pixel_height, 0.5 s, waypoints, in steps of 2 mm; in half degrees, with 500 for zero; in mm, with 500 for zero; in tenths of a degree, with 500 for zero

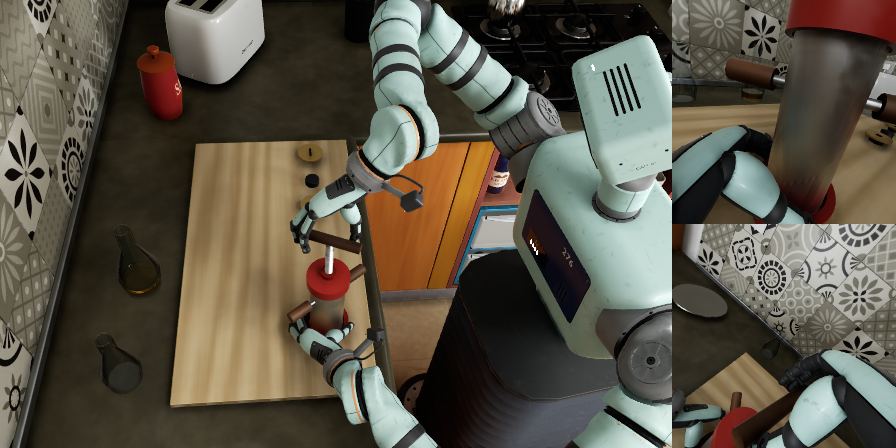R 16 682 511, 1 99 -15, -99 -1 -13, 58, tips 11 3 104, 18 73 106, 4 75 106. L 15 921 514, 18 55 82, 98 0 -21, 74, tips 13 8 104, 19 -78 106, 3 -79 106. Base. Camera 1868, 3 78 63, 100 -4 0

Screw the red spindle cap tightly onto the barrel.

R330230606495479505522t502486499i500516499m500514499 L322320474500499500507t499512494i500486497m500485497 B500500500
